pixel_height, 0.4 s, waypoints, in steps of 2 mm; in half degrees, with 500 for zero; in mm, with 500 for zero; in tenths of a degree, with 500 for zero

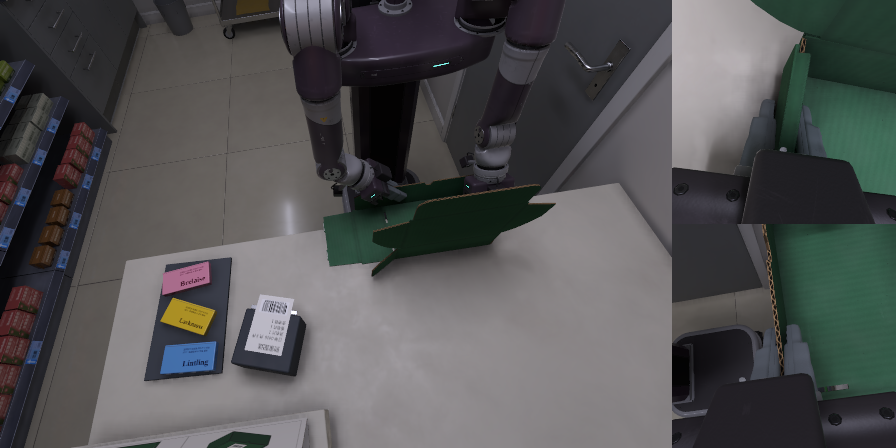R 100 699 481, 71 70 7, 13 -3 -99, 7. L 297 721 396, 5 87 -49, -99 -1 -13, 18. Base. Camera 1605, -8 87 50, 100 9 0

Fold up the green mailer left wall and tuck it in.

R398194452501500501493 L485223442492500497482 B500500500
